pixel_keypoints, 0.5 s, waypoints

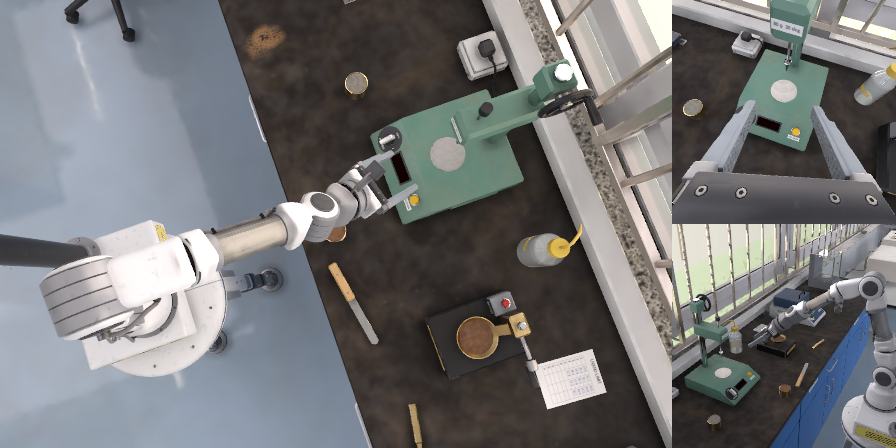R 122 -99 959, 63 -36 69, 57 82 -9, 68. Camera 1232, -1 -12 -99

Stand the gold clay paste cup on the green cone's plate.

R496496564517435559546488559
